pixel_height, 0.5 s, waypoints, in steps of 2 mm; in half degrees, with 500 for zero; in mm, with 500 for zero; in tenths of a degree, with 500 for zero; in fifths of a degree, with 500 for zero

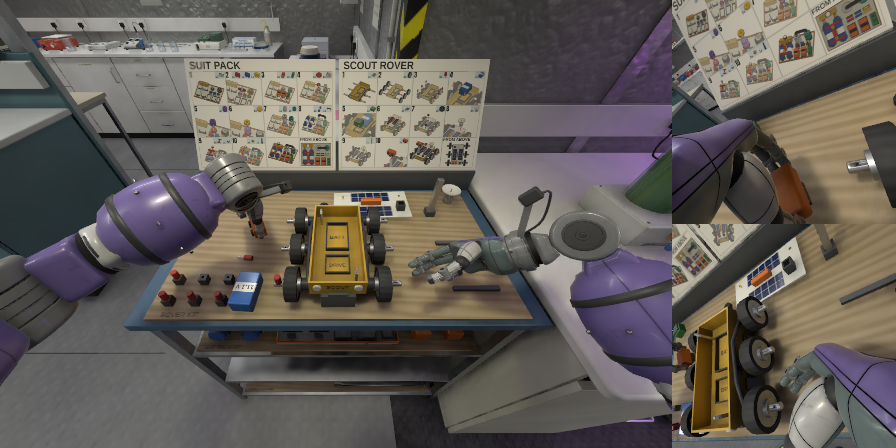R 164 378 256, -90 32 -30, 2 70 71, 76, tips 15 1 124, 24 92 125, 6 92 126, -10 41 66. L -194 422 425, 0 100 0, 42 0 -91, 52, tips 15 -13 125, 24 -80 126, 7 -80 126, -10 -42 57. Base. Head 0 45. Camera 1324, 0 70 71, 100 0 0

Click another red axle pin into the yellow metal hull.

R424271473500500500501t500500500i500500500m500500500r500500500 L262216443501500500484t501481497i499509499m499509498r500499500 B500500500
